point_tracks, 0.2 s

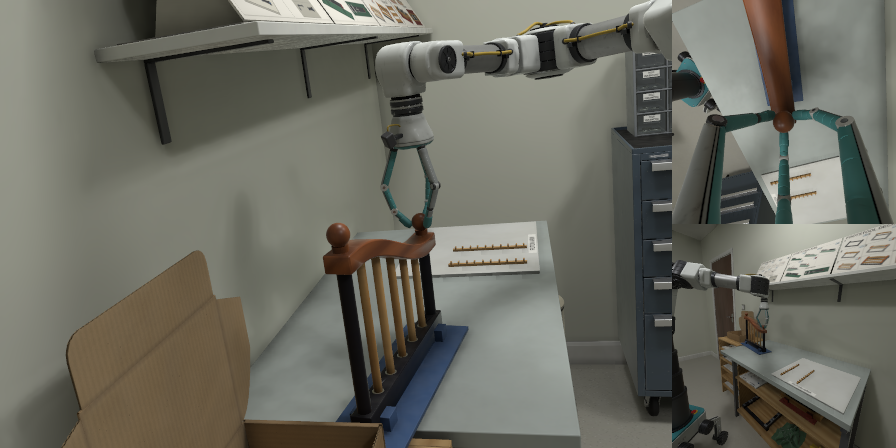R 161 -7 1197, 15 96 25, -44 -16 88, 29, tips 0 -21 199, 18 10 200, -17 10 199. Base. Camera 560, -14 -96 -25
0: (411.7, 157.5, 1.167)
1: (426.2, 221.2, 1.176)
2: (411.9, 217.2, 1.219)
3: (0.000, -0.021, 0.199)
4: (0.018, 0.010, 0.200)
5: (-0.017, 0.010, 0.199)
base: (0.000, 0.000, 0.000)

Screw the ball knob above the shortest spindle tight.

0: (412.1, 157.2, 1.167)
1: (418.5, 222.3, 1.174)
2: (419.9, 215.7, 1.219)
4: (0.018, 0.011, 0.200)
5: (-0.018, 0.011, 0.199)
